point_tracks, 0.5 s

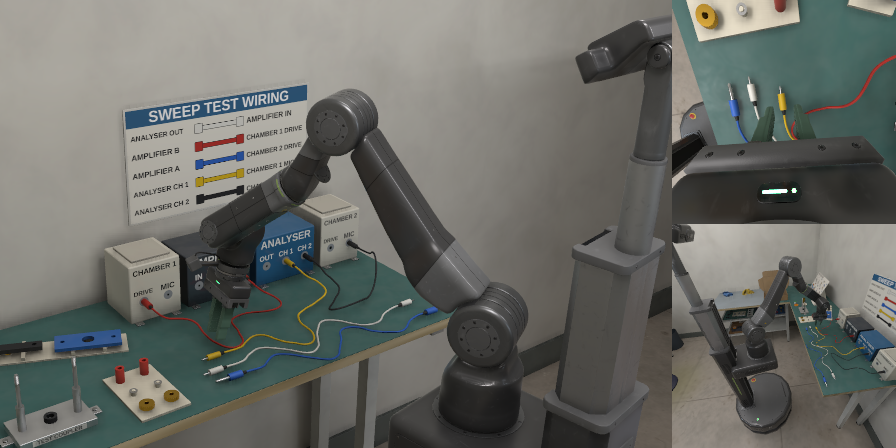R -246 219 1850, -25 94 24, -55 -34 76, 28. Base. Camera 989, 4 -92 -39
0: (228.9, 275.4, 1.821)
1: (221.3, 333.9, 1.832)
2: (210.9, 323.9, 1.868)
base: (0.000, 0.000, 0.000)

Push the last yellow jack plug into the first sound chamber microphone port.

0: (227.0, 281.4, 1.821)
1: (220.1, 340.0, 1.831)
2: (208.9, 330.2, 1.866)
